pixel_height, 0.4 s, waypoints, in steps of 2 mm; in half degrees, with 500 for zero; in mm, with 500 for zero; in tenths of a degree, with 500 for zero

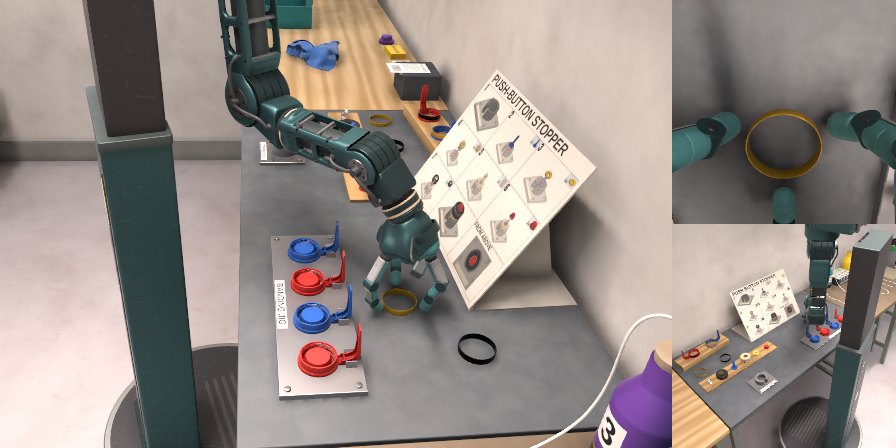R 140 666 823, 0 100 0, -90 0 44, 71, tips 0 -44 153, 38 22 152, -38 22 153. Base. Camera 1486, 3 54 84, 100 -5 0

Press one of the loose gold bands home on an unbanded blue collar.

R399297407500500500493t500505500i495498500m505497500 B500500500
